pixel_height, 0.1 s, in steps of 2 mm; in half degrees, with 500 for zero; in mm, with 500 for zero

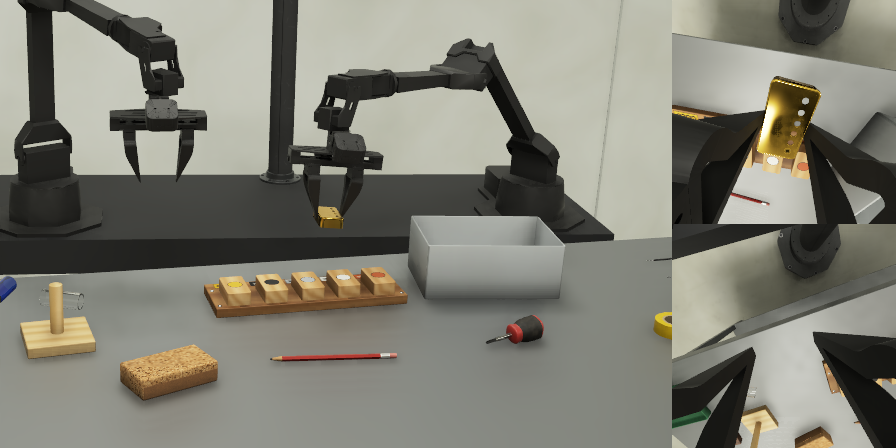R -261 503 1727, 0 100 2, 98 0 21, 56. L 15 555 1736, -6 99 -10, 98 8 19, 37. Camera 1508, 1 31 95, 100 -5 0

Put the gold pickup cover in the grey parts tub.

R158174503500500500499 L345194491499501501490
